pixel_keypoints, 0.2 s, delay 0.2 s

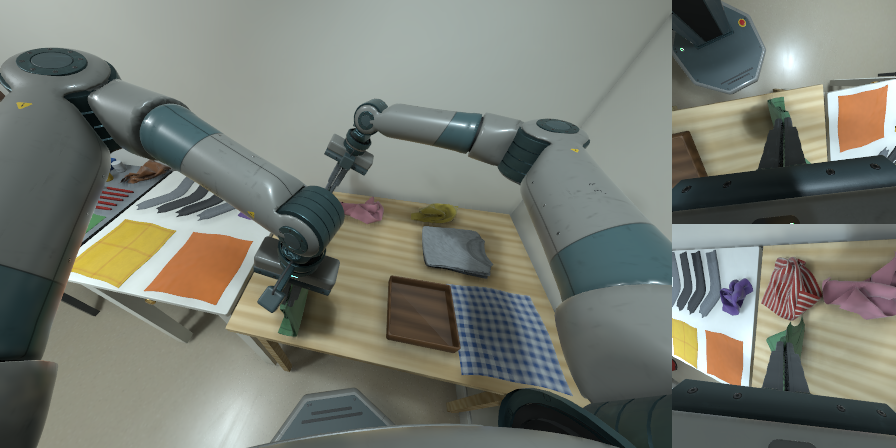R -21 -114 727, -41 56 72, 89 43 18, 4. L -100 156 472, -26 62 74, -94 -32 -6, 4. Base. Camera 661, 0 -68 -73

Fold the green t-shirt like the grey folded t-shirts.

R523426540501461534510468536 L485596565470626554477629553 B500500500
